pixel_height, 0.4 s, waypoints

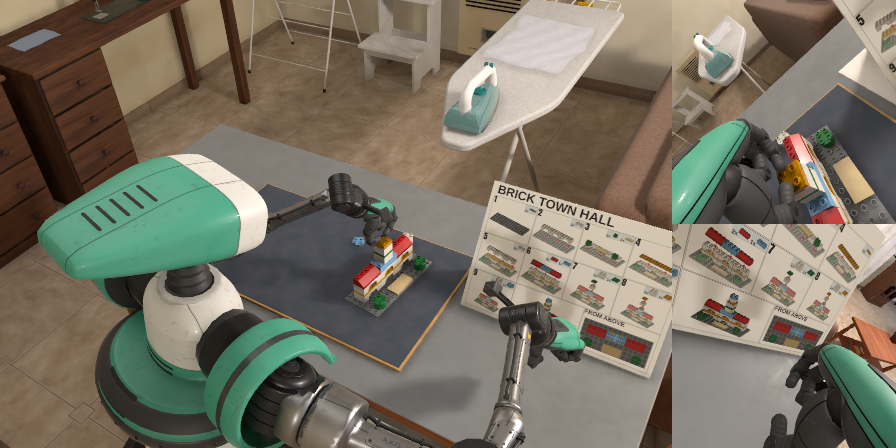R 334 1046 807, 0 100 1, 88 -1 48, 19, tips 17 23 106, 17 70 108, 6 43 74, -10 40 66, -21 39 60. L 27 1008 1142, 1 100 -1, -65 0 -76, 5, tips 18 -31 105, 18 -59 107, 6 -44 73, -10 -40 65, -21 -39 59. Base. Camera 1148, -5 64 77, 100 8 0

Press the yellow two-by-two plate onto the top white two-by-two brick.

R548357102500500500501t500499500i500501500m500500501r500500500l500500500 L380240135500500500498t500498501i500498501m500500501r500500501l500499501
